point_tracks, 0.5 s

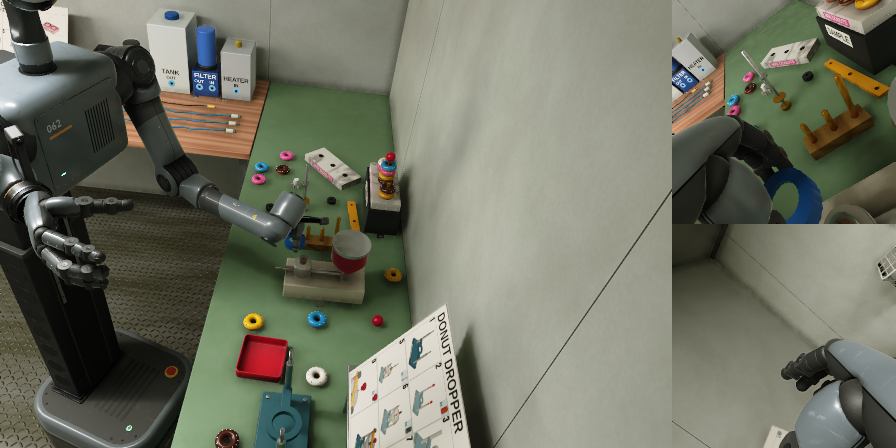R -308 12 705, 99 11 10, 0 66 -75, 96, tips 17 -13 122, 29 106 123, 6 107 125, -18 107 121. L -114 43 1463, -6 76 65, 5 65 -76, 52, tips 18 -12 123, 27 -80 125, 6 -81 124, -14 -43 56. Base. Camera 1171, 12 -74 -66
0: (17.8, 222.2, 0.693)
1: (123.0, 205.1, 0.749)
2: (95.3, 262.3, 0.661)
3: (0.017, -0.013, 0.122)
4: (0.029, 0.106, 0.123)
5: (0.006, 0.107, 0.125)
6: (-0.018, 0.107, 0.121)
10: (295.4, 204.9, 1.386)
11: (294.7, 246.6, 1.436)
12: (295.0, 229.7, 1.490)
13: (0.018, -0.012, 0.123)
14: (0.027, -0.080, 0.125)
15: (0.006, -0.081, 0.124)
16: (-0.014, -0.043, 0.056)
base: (0.000, 0.000, 0.000)

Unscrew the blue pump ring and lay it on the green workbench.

0: (18.4, 220.7, 0.694)
1: (123.4, 203.8, 0.750)
2: (95.8, 260.6, 0.662)
10: (272.7, 198.7, 1.450)
11: (269.7, 236.6, 1.507)
12: (277.7, 224.7, 1.549)
13: (0.019, -0.031, 0.121)
14: (0.026, -0.071, 0.124)
15: (0.006, -0.071, 0.122)
16: (-0.013, -0.042, 0.057)
